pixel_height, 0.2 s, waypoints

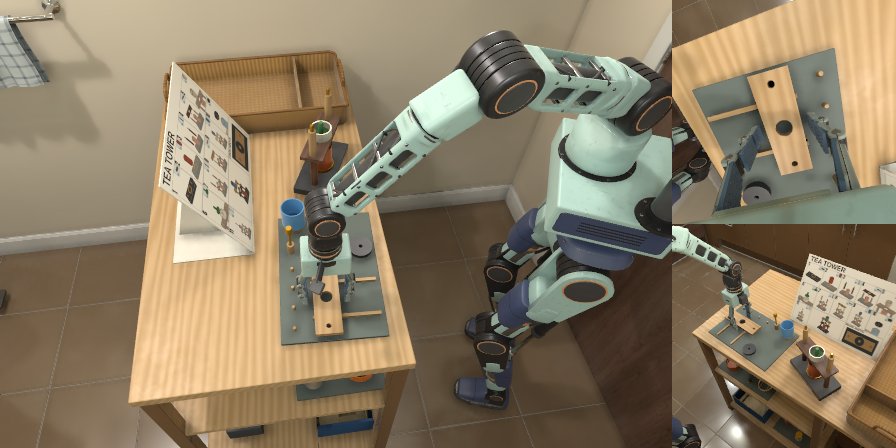R -22 934 533, -1 100 0, -100 -1 -9, 78. Base. Camera 969, 0 79 61, 100 0 0

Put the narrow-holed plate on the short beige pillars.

R325293036500500500473
